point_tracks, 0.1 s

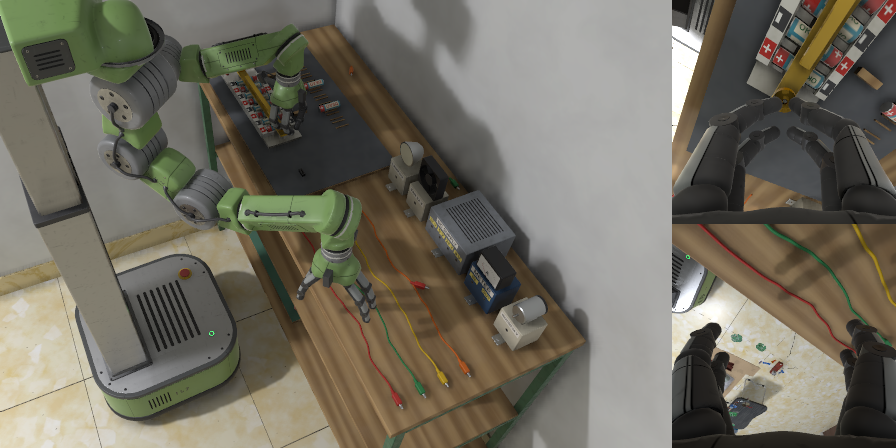R 1 158 1298, 0 69 72, 92 28 -26, 126, tips 18 -74 147, 18 74 147, -18 74 147, -18 -74 147. L -126 -261 1640, -6 62 78, 53 -65 55, 6, tips 18 12 147, 18 -10 146, -18 -12 146, -18 11 147. Base. Camera 1206, 6 -62 -78
0: (335.6, 261.1, 1.211)
1: (303.5, 287.6, 1.317)
2: (368.1, 309.4, 1.278)
3: (0.018, -0.074, 0.147)
4: (0.018, 0.074, 0.147)
5: (-0.018, 0.074, 0.147)
6: (-0.018, -0.074, 0.147)
10: (287.3, 88.3, 1.546)
11: (290.1, 121.5, 1.647)
12: (284.5, 127.0, 1.633)
13: (0.018, 0.012, 0.147)
14: (0.018, -0.010, 0.146)
15: (-0.018, -0.012, 0.146)
16: (-0.018, 0.011, 0.147)
base: (0.000, 0.000, 0.000)

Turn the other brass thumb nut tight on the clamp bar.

0: (336.0, 260.9, 1.211)
1: (303.9, 287.3, 1.317)
2: (368.4, 309.2, 1.279)
10: (283.6, 92.8, 1.549)
11: (289.0, 126.9, 1.648)
12: (278.5, 129.8, 1.638)
13: (0.018, 0.011, 0.147)
14: (0.018, -0.015, 0.149)
15: (-0.018, -0.012, 0.147)
16: (-0.018, 0.012, 0.147)
